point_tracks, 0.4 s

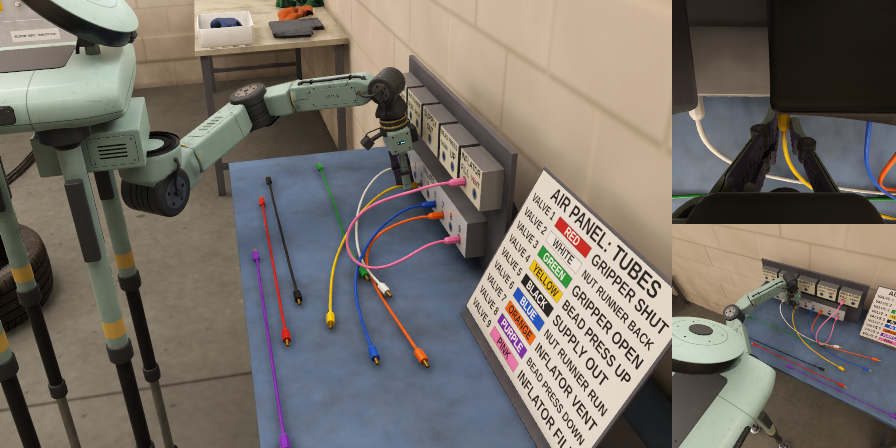R 169 -105 1666, 22 84 50, 19 47 -86, 14. Base. Camera 800, -4 -87 -49
0: (395.6, 135.3, 1.606)
1: (402.4, 176.9, 1.681)
2: (406.3, 182.7, 1.652)
base: (0.000, 0.000, 0.000)

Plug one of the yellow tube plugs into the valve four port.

0: (403.4, 134.6, 1.610)
1: (410.8, 177.2, 1.679)
2: (413.2, 180.6, 1.661)
